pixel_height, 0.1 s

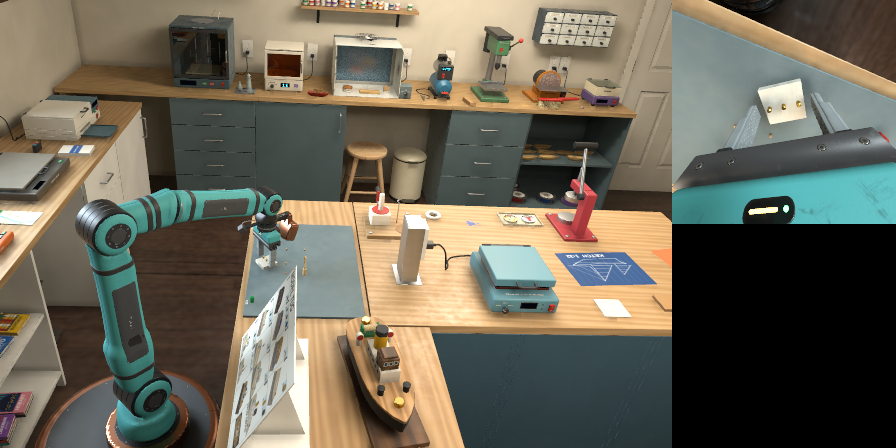R -175 1093 1600, 0 100 0, -59 0 81, 71. Base. Camera 1127, 3 51 86, 100 -6 0

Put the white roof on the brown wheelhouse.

R265259023 B500500500
